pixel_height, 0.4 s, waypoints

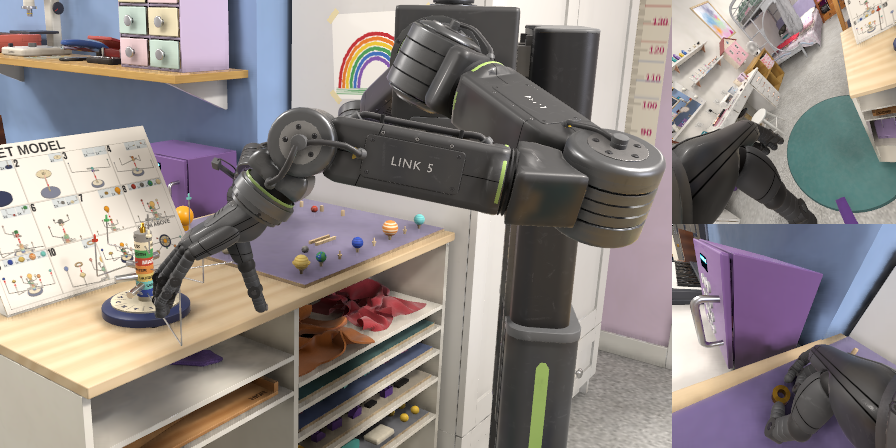R -263 511 1880, -44 90 3, 7 0 100, 16, tips 13 19 90, 14 59 92, 5 36 62, -8 34 55, -18 33 50. L -124 309 778, 0 100 0, 100 0 3, 81, tips 13 10 103, 18 -89 104, 3 -90 105, -11 -90 102, -24 -88 86. Base. Camera 525, 1 27 96, 100 -2 0

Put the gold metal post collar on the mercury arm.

R224217005500500500492t501505500i501492500m500501501r500500501l500500500 L212302217 B500500500
